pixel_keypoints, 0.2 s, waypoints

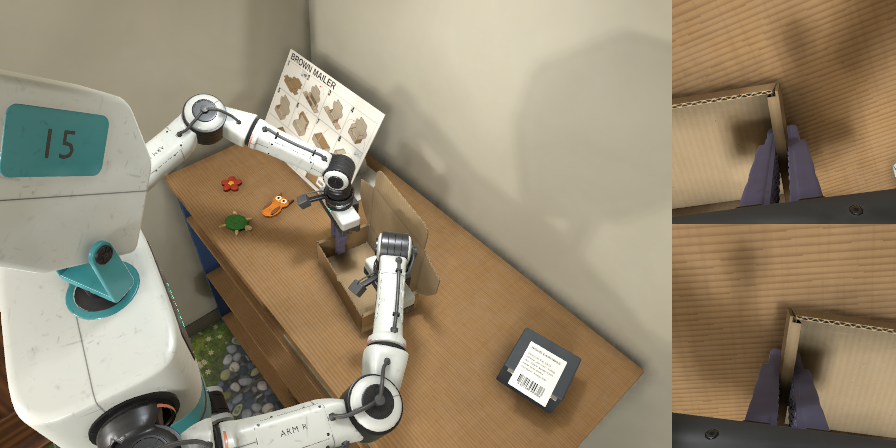R 109 219 1088, 0 67 74, -44 -67 60, 9. L 7 58 1218, 0 66 75, -44 -68 59, 9. Base. Camera 979, 0 -66 -75

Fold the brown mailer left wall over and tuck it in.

R551590507554647500542621513 L501482505499525502502534506
